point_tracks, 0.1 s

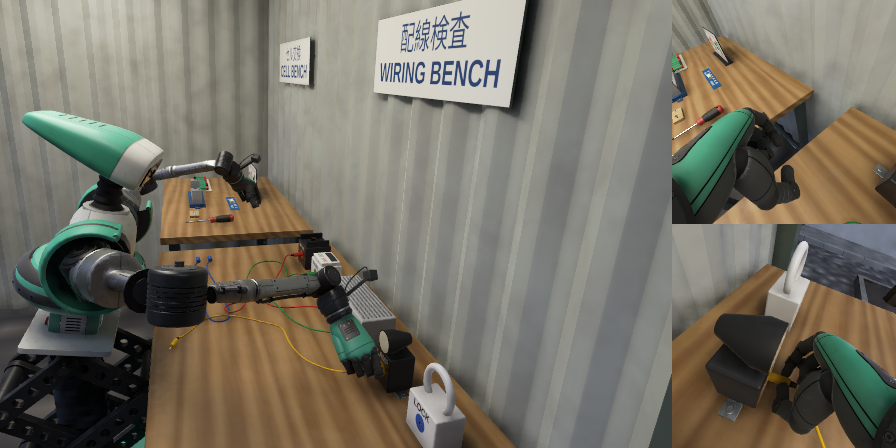R 80 317 981, 31 86 40, 33 30 -89, 2, tips 17 34 107, 19 57 109, 7 45 62, -10 43 56, -22 42 51. L -276 -62 1659, 38 88 27, -2 30 -95, 15, tips 17 -26 107, 17 -68 108, 6 -44 74, -10 -40 66, -21 -39 59. Base. Camera 625, 5 -95 -30
0: (356.2, 328.9, 0.933)
1: (370.4, 369.4, 0.991)
2: (374.6, 375.4, 0.972)
3: (0.017, 0.034, 0.107)
4: (0.019, 0.057, 0.109)
5: (0.007, 0.045, 0.062)
6: (-0.010, 0.043, 0.056)
7: (-0.022, 0.042, 0.051)
10: (243.6, 175.2, 1.627)
11: (257.2, 207.0, 1.642)
12: (259.0, 204.4, 1.676)
13: (0.017, -0.026, 0.107)
14: (0.017, -0.068, 0.108)
15: (0.006, -0.044, 0.074)
16: (-0.010, -0.040, 0.066)
17: (-0.021, -0.039, 0.059)
base: (0.000, 0.000, 0.000)

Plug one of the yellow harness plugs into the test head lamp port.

0: (355.2, 325.2, 0.930)
1: (369.4, 365.8, 0.989)
2: (373.9, 372.5, 0.967)
3: (0.017, 0.033, 0.106)
4: (0.018, 0.059, 0.109)
6: (-0.010, 0.044, 0.056)
7: (-0.021, 0.042, 0.051)
10: (243.8, 175.3, 1.627)
11: (257.4, 207.1, 1.642)
12: (259.2, 204.5, 1.676)
15: (0.006, -0.044, 0.073)
